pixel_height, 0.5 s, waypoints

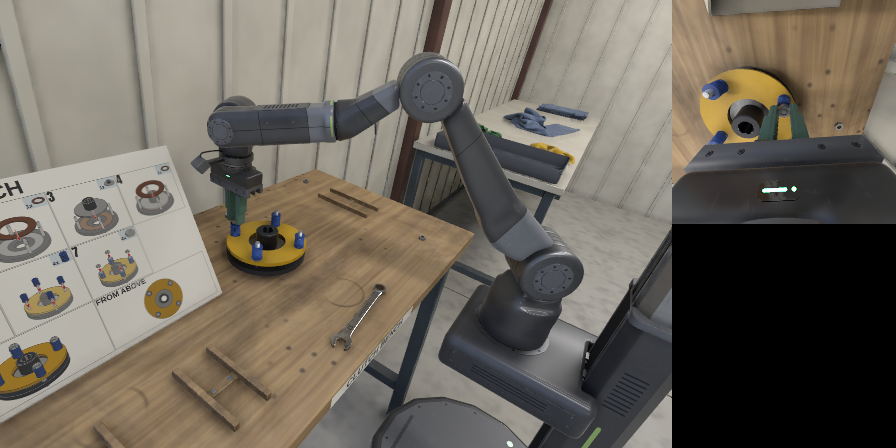R -167 448 774, 0 100 0, -83 0 56, 16. Base. Camera 536, 7 49 87, 99 -13 0

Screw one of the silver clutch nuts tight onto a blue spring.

R235216088500595500515 B500500500
